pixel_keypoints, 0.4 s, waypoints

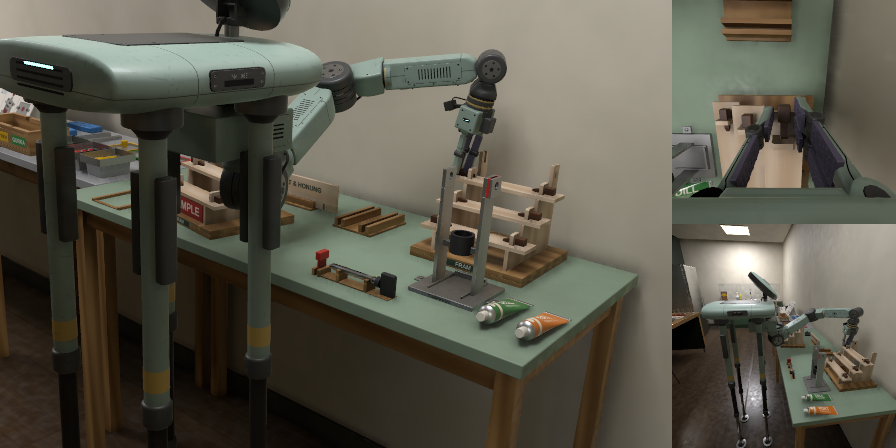R 299 -142 1808, -22 88 42, 62 -21 76, 25. Base. Camera 594, 6 -95 -31

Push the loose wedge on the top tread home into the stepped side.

R636330497619403497627400494 B500500500
